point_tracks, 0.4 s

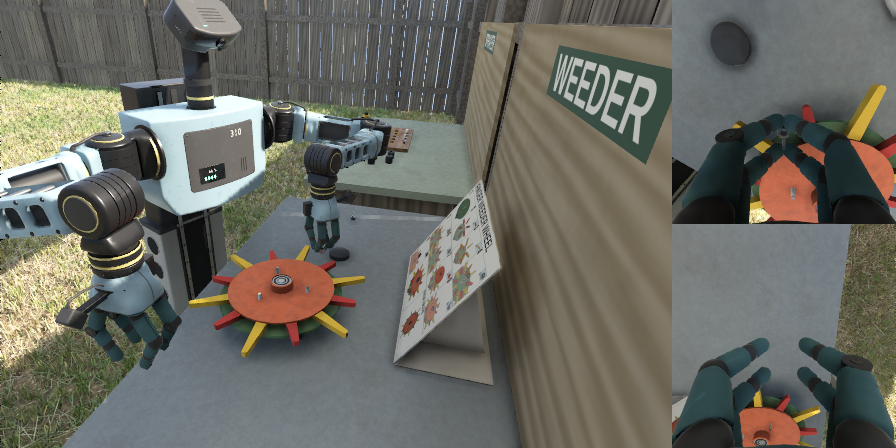R -276 173 562, -3 90 44, -97 -14 22, 30, tips 19 -23 131, 19 23 131, -19 23 131, -19 -23 131. L -35 50 1001, -3 89 46, 49 42 -76, 0, tips 19 6 130, 19 -7 131, -19 -7 131, -19 7 130. Base. Camera 619, 3 -89 -46
0: (120.8, 274.3, 0.509)
1: (154.1, 349.5, 0.556)
2: (123.9, 342.3, 0.567)
3: (0.019, -0.023, 0.131)
4: (0.019, 0.023, 0.131)
5: (-0.019, 0.023, 0.131)
6: (-0.019, -0.023, 0.131)
10: (321.7, 199.4, 0.945)
11: (323.0, 244.8, 0.993)
12: (319.3, 241.2, 1.009)
13: (0.019, 0.006, 0.130)
14: (0.019, -0.007, 0.131)
15: (-0.019, -0.007, 0.131)
16: (-0.019, 0.007, 0.130)
base: (0.000, 0.000, 0.000)

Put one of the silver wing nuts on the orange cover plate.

0: (120.6, 274.5, 0.508)
1: (153.9, 349.6, 0.556)
2: (123.9, 342.5, 0.567)
5: (-0.019, 0.022, 0.131)
10: (284.3, 205.3, 0.885)
11: (287.0, 253.5, 0.933)
12: (283.9, 249.4, 0.948)
13: (0.019, -0.013, 0.119)
14: (0.019, 0.022, 0.111)
15: (-0.019, 0.021, 0.112)
16: (-0.019, -0.021, 0.112)
